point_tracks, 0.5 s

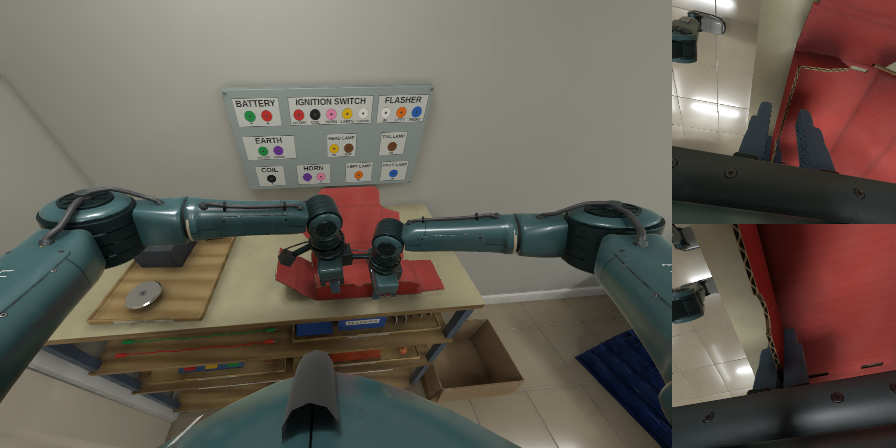R 104 181 604, -1 74 67, -8 -67 74, 3. L -3 137 549, 10 72 69, -8 -68 73, 26. Base. Camera 553, 0 -75 -66
0: (381.7, 263.7, 0.524)
1: (375.7, 296.2, 0.596)
2: (373.9, 288.5, 0.612)
10: (327.5, 248.1, 0.466)
11: (333.2, 272.6, 0.565)
12: (334.6, 289.3, 0.532)
base: (0.000, 0.000, 0.000)

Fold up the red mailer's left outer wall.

0: (380.8, 263.6, 0.525)
1: (375.7, 295.9, 0.597)
2: (374.1, 289.1, 0.612)
10: (332.1, 262.2, 0.508)
11: (337.1, 283.6, 0.605)
12: (338.6, 299.6, 0.571)
